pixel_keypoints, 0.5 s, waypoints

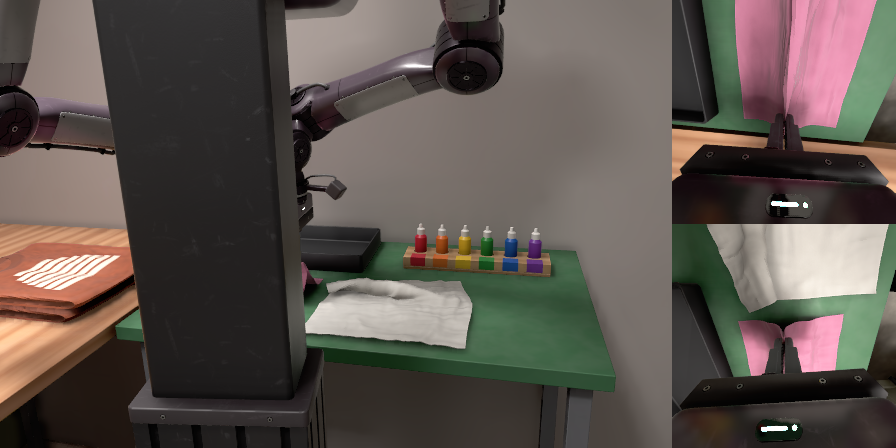R -74 74 1018, 4 95 32, -27 31 -91, 3. L -261 66 1074, 5 95 31, -26 31 -91, 2. Base. Camera 416, -4 -96 -29

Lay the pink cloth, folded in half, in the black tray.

R461375489470470501465479497 L359374489367473498373464501 B500500500
